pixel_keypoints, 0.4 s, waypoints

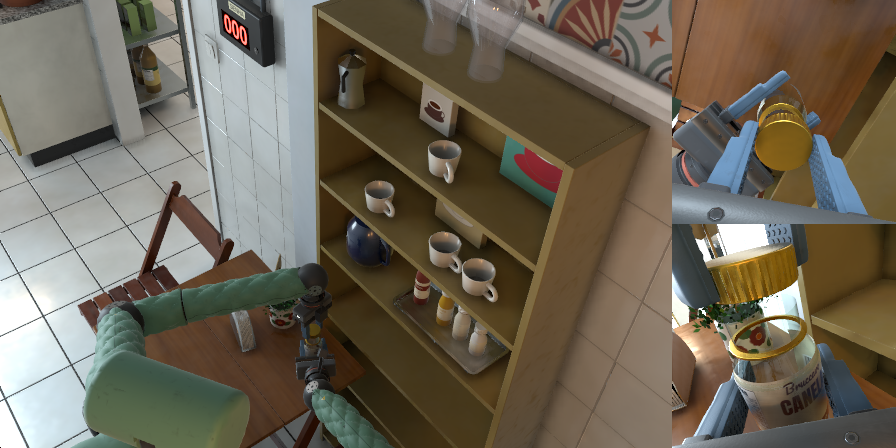R -68 354 2084, -11 -53 84, 99 -8 8, 51. L -66 301 2017, -1 74 67, 68 -49 55, 43. Camera 2543, 1 -74 -68

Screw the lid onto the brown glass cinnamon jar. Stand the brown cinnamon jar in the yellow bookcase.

R480720500466679500486675500 L476618502483651501469667503
